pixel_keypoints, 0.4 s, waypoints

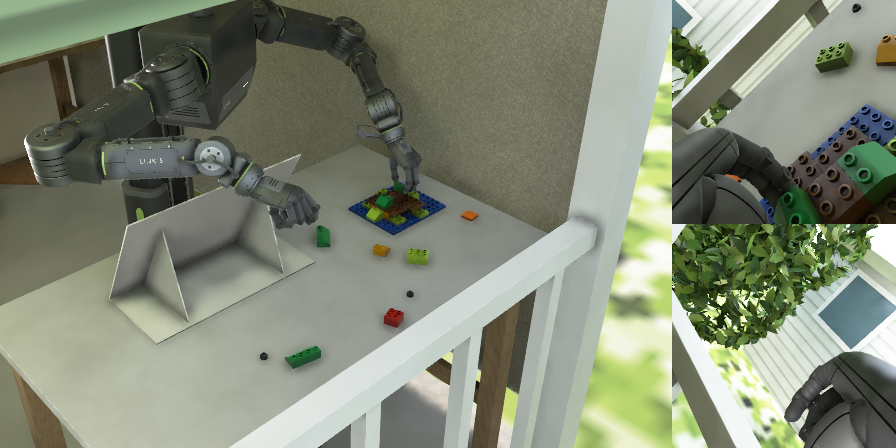R -65 6 1464, 33 84 44, 91 -15 -39, 15, tips 14 20 91, 14 59 91, 5 37 62, -8 34 55, -17 33 50. L 166 -96 2010, 0 85 53, -65 -40 64, 26, tips 11 -20 104, 20 -58 105, 6 -58 105, -8 -35 47, -18 -35 42. Base. Camera 1077, 0 -84 -55

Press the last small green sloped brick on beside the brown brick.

R440419500454506501473501499t500500500i500500500m500500499r500500499l500500500 L566383501559443499568450504t504472490i498513496m499515494r499499500l500500500 B500500500
